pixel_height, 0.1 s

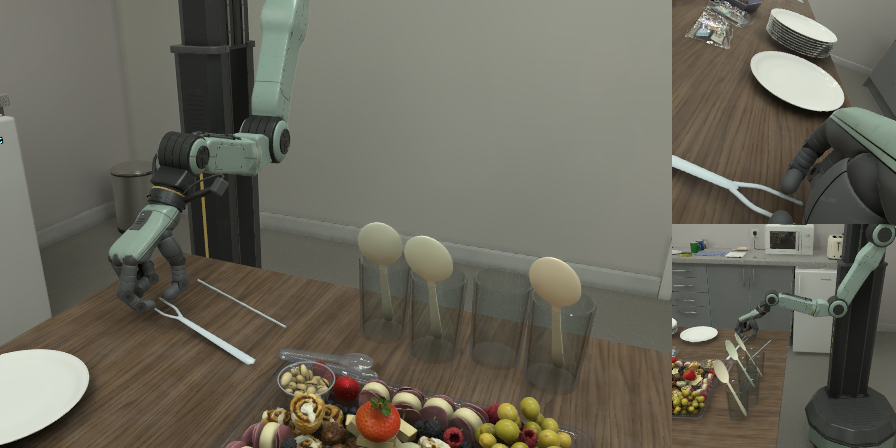R -284 471 841, 18 97 -14, -65 1 -76, 10, tips 22 35 129, 24 75 132, 8 54 75, -14 52 67. Camera 490, 0 36 93, 100 -1 0

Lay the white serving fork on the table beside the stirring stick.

R159313003494500495490t501516492i502484492m500500500r500500500
